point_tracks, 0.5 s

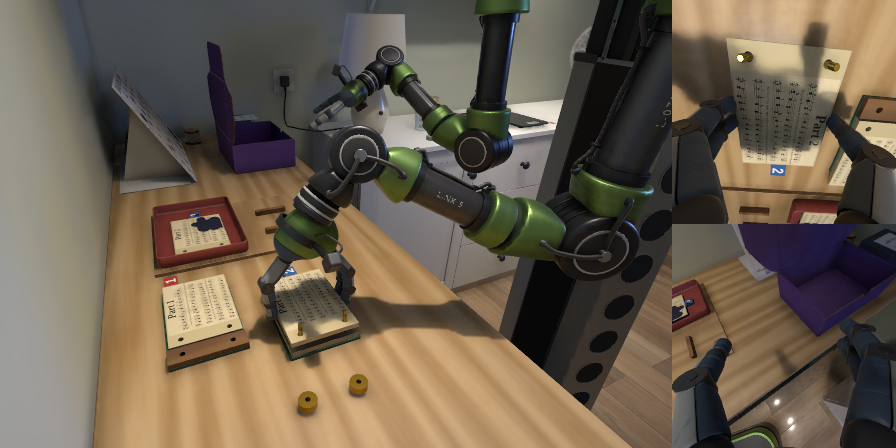R -50 -283 1062, -82 47 34, 10 -48 87, 120, tips 0 -69 146, 12 68 147, -12 68 147. L -43 117 600, -2 88 48, -91 18 -37, 96, tips 0 56 145, 12 -57 147, -12 -57 147. Base. Camera 423, 2 -88 -47
0: (353.4, 92.1, 1.020)
1: (312.5, 124.7, 1.001)
2: (319.7, 111.9, 1.123)
3: (0.000, -0.069, 0.146)
4: (0.012, 0.068, 0.147)
5: (-0.012, 0.068, 0.147)
10: (305.4, 231.3, 0.542)
11: (269.6, 310.0, 0.578)
12: (341.3, 290.4, 0.621)
13: (0.000, 0.056, 0.145)
14: (0.012, -0.057, 0.147)
15: (-0.012, -0.057, 0.147)
base: (0.000, 0.000, 0.000)

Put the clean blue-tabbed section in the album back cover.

0: (353.4, 92.0, 1.020)
1: (312.5, 124.7, 1.000)
2: (319.7, 111.9, 1.123)
4: (0.012, 0.068, 0.146)
5: (-0.012, 0.068, 0.146)
10: (305.9, 239.0, 0.548)
11: (274.1, 314.8, 0.586)
12: (336.8, 297.6, 0.625)
13: (0.000, 0.055, 0.145)
14: (0.012, -0.057, 0.148)
15: (-0.012, -0.057, 0.148)
